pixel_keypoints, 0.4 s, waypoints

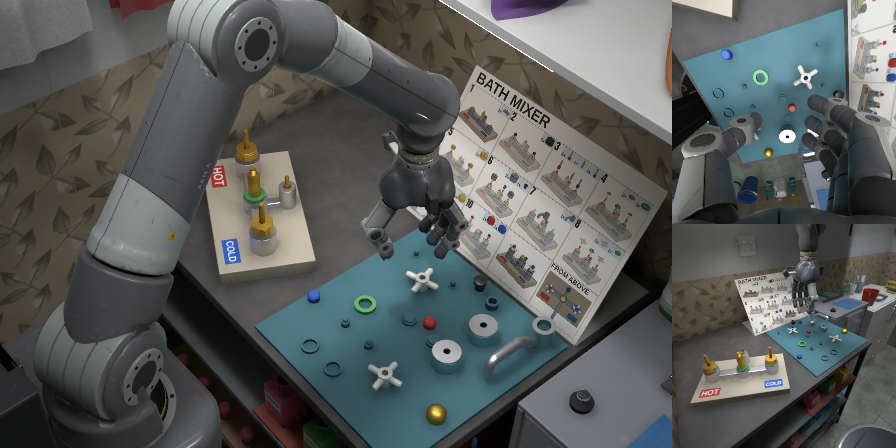R 118 27 1626, -1 70 71, 93 -25 26, 57, tips 0 -41 175, 30 39 177, 0 39 178, -30 39 178. Base. Camera 1343, 0 -71 -71

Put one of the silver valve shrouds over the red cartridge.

R637502497615605489642558505t500500500i500500500m500501500r500500500 B500500500
